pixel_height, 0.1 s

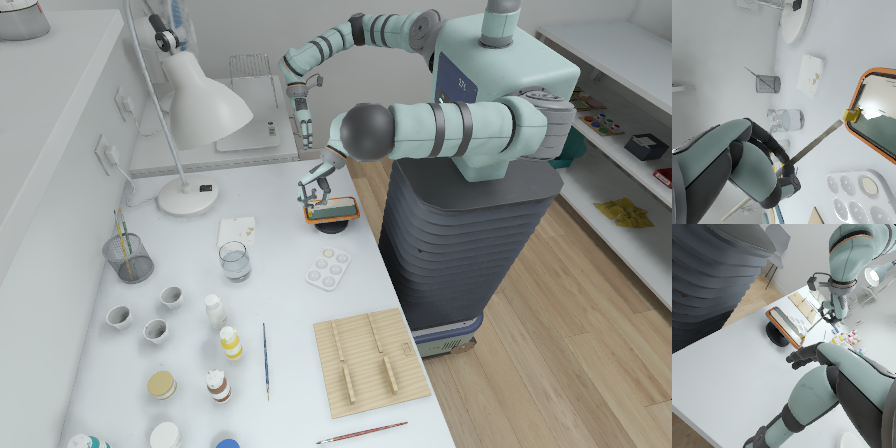R -71 630 948, 0 100 0, 22 0 -98, 81, tips 13 -16 101, 18 94 102, 3 95 103. L -30 622 624, 11 80 -59, 98 0 19, 0, tips 15 -30 91, 16 -45 92, 5 -38 54. Base. Camera 756, 3 73 68, 100 -4 0

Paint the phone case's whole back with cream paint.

R305135126500500500500t500500500i500501500m500500500 L320217144490510499500t501497499i501503497m500500500 B500500500
